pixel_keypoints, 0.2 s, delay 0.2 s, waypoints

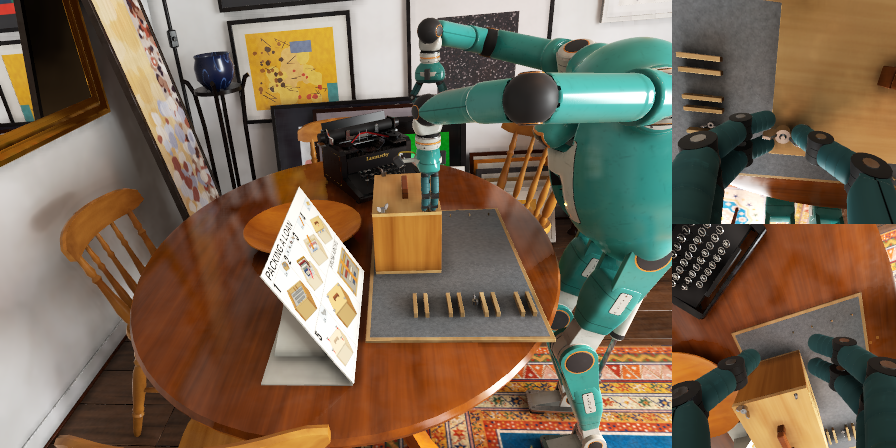R 294 -355 1553, 9 89 45, 93 9 -35, 40, tips 0 -29 145, 12 28 146, -12 28 147. L 230 -54 1243, 8 89 46, 4 -46 89, 14, tips 0 15 145, 12 -15 146, -12 -16 147. Base. Camera 736, -9 -89 -44

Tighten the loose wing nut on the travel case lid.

R592271500582329501604330499t500501499i500501500m500500500 L591398502593461503588471501t500503501i500500500m500500500 B499500500
